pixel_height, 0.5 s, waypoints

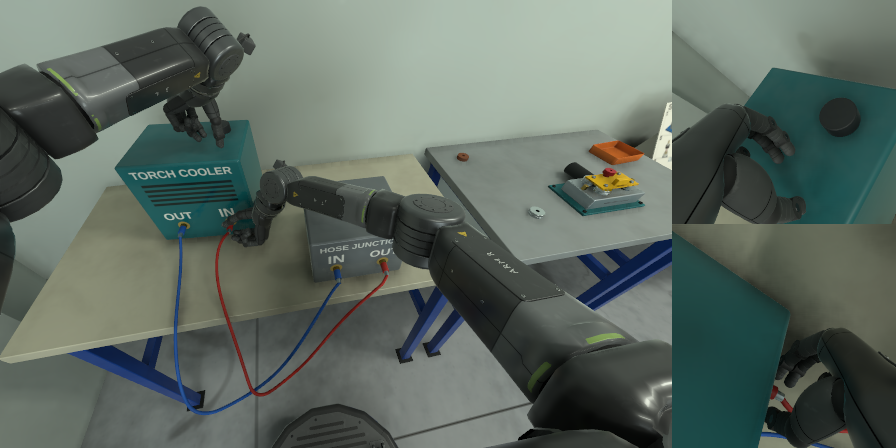R -265 502 449, -95 30 -2, 30 95 3, 28, tips 15 26 124, 24 69 125, 6 69 125, -10 41 63, -21 39 58. L -283 292 538, -3 100 8, 91 6 -40, 40, tips 11 -14 125, 23 -69 125, 6 -69 125, -10 -40 67, -21 -39 60. Base. Head -9 46. Camera 561, 0 73 68, 100 0 0

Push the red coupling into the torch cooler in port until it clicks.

R240223097500502498502t500499500i500502500m500501500r500500503l500500501 L194122319489478514490t503490500i500500500m500500500r500501500l500500500 B500500500
